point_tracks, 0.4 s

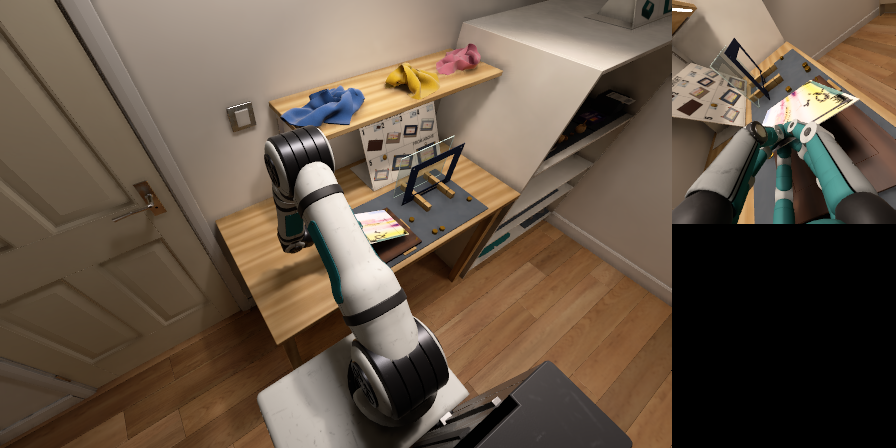R 73 7 1003, 81 -15 56, -28 75 60, 2, tips 0 -6 146, 9 -3 147, 6 8 146, -6 8 146, -8 -2 148. Base. Head -32 50. Camera 911, 0 -64 -77
0: (327.2, 230.6, 0.935)
1: (357.1, 222.6, 0.996)
2: (355.1, 227.2, 1.009)
3: (0.000, -0.006, 0.146)
4: (0.009, -0.003, 0.147)
5: (0.006, 0.008, 0.146)
6: (-0.006, 0.008, 0.146)
7: (-0.008, -0.002, 0.148)
base: (0.000, 0.000, 0.000)
head: (-0.559, 0.874)

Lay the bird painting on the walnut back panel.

0: (327.6, 230.2, 0.937)
1: (358.4, 220.1, 0.992)
2: (354.5, 228.9, 1.017)
3: (0.000, 0.015, 0.130)
4: (-0.022, 0.008, 0.120)
5: (-0.012, -0.017, 0.122)
6: (0.012, -0.017, 0.122)
7: (0.024, 0.008, 0.119)
head: (-0.557, 0.875)
